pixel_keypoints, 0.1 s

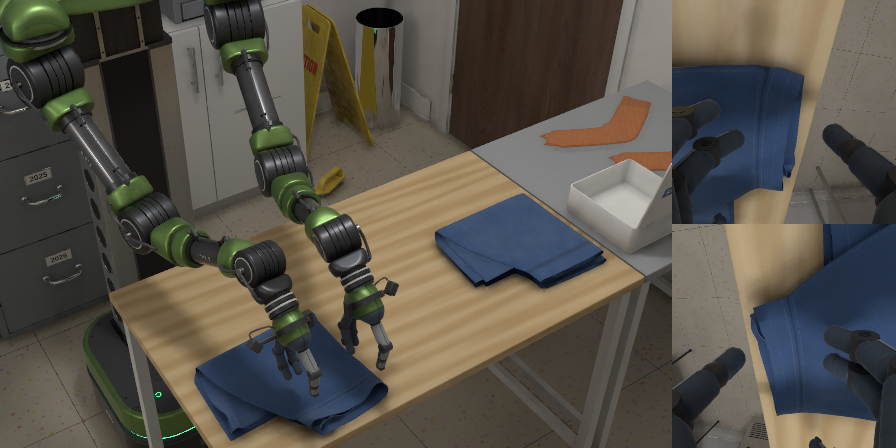R -62 288 1702, 17 87 47, -54 -31 78, 59, tips 0 -39 146, 12 38 147, -12 37 147. L 61 248 1753, 8 89 45, 59 32 -74, 68, tips 0 39 145, 12 -55 146, -12 -38 146. Base. Camera 2158, -1 -79 -62

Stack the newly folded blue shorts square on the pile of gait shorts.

R440641509463734509440704511t500500500i500501500m500500500 L513599512531692515505664511t500500500i500513500m500500500 B500500500
